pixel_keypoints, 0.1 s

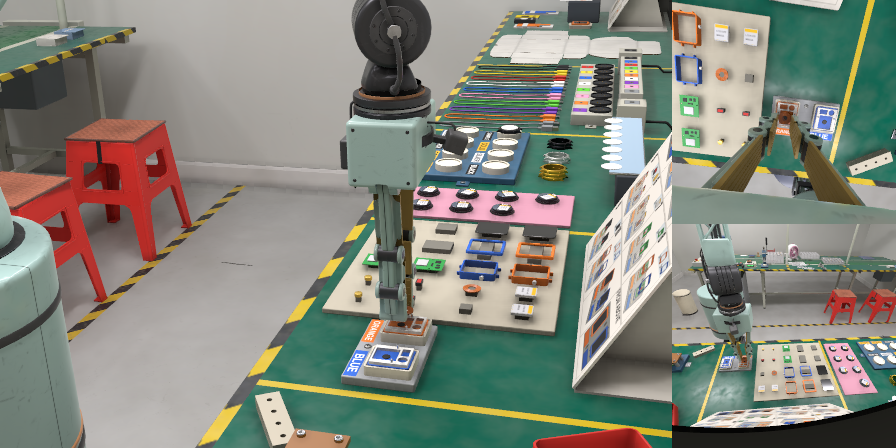R 76 90 1137, 5 93 37, -29 37 -88, 24. Camera 1371, -4 -93 -37

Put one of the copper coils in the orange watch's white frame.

R555476499560599497553620500
